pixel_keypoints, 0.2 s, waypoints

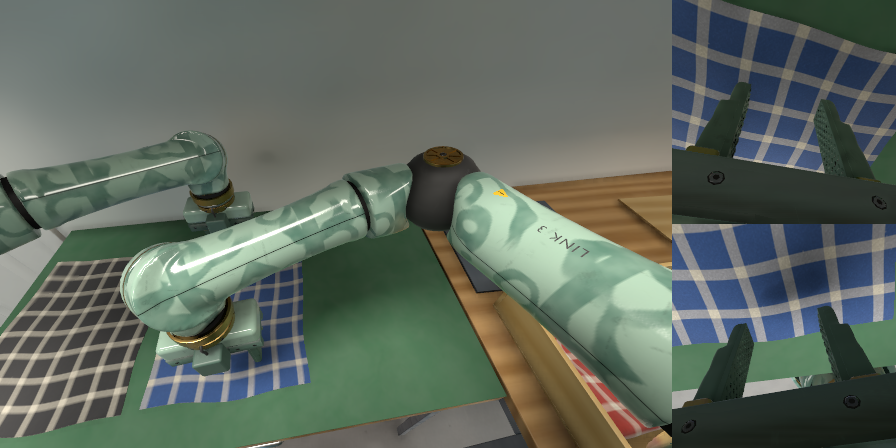R -152 203 403, 1 70 71, 97 -16 15, 51. L -214 43 560, 0 70 72, 99 -12 12, 51. Base. Head -10 46. Camera 492, 0 -69 -72

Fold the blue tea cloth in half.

R355656516361711516409698509 L383466519417526516383531517
